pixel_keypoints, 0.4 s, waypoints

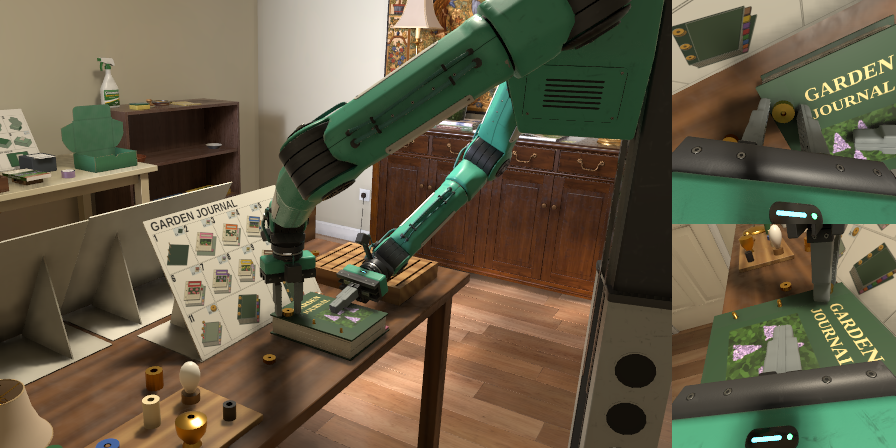R 0 182 1312, -63 49 -61, -76 -20 62, 0. L -104 182 1289, -2 96 30, 92 -10 38, 32. Base. Camera 612, 3 -96 -29

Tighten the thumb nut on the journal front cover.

R532583503506633504496629507 L450547498457618508444632488 B500500500
